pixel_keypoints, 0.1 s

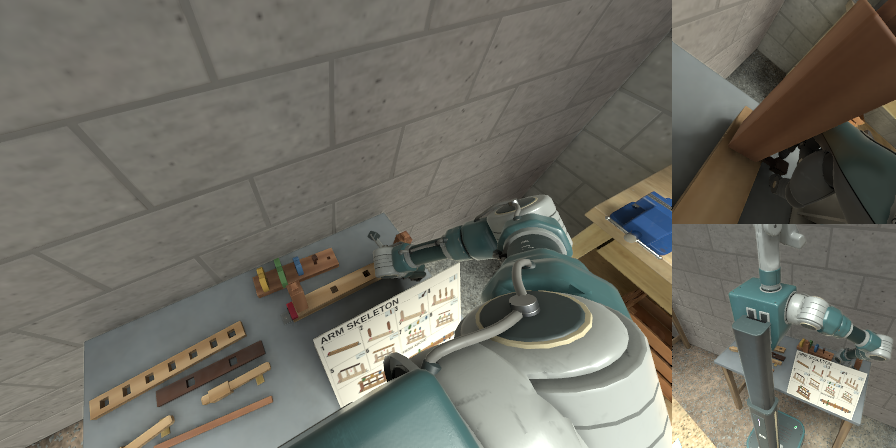R 224 165 889, 2 58 82, 91 -35 23, 11, tips 14 28 124, 15 66 125, 6 44 65, -10 42 58, -22 41 52. Base. Head -27 56. Camera 866, 0 -56 -83

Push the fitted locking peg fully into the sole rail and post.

R574547500562577499572569501t500496500i500504500m500499507r500498506l500499504 B500500500
